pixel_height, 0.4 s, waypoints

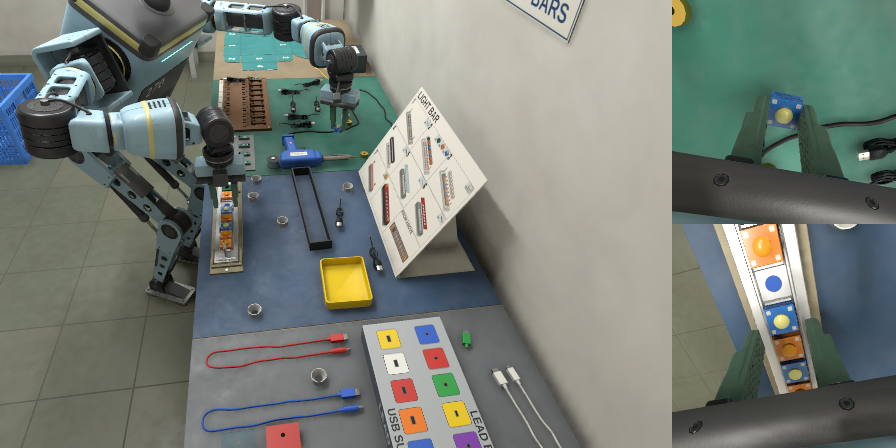R -244 712 881, 0 100 -1, 99 0 17, 36. L 39 712 1282, 0 100 0, -94 0 35, 25. Base. Camera 770, 3 66 75, 100 -4 0

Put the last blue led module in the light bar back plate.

R234198091500505500500 L316112098500487500495 B500500500
